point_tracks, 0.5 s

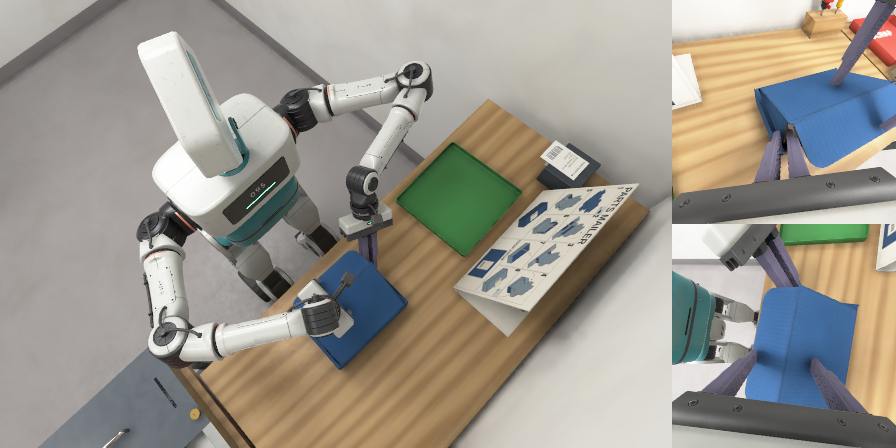R -11 189 1056, 7 4 100, 71 70 -8, 98. L 92 110 1131, 12 82 56, -89 33 -30, 11. Base. Camera 1212, -8 -35 -93
0: (326.2, 305.3, 0.936)
1: (314.1, 281.2, 1.060)
2: (347.1, 314.8, 1.051)
10: (365.5, 227.6, 1.064)
11: (363.9, 265.9, 1.127)
12: (373.8, 261.8, 1.136)
base: (0.000, 0.000, 0.000)

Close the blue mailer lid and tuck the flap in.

0: (326.9, 305.2, 0.941)
1: (314.7, 281.0, 1.065)
2: (347.5, 314.5, 1.057)
10: (365.6, 228.0, 1.064)
11: (361.9, 267.1, 1.124)
12: (375.9, 261.3, 1.137)
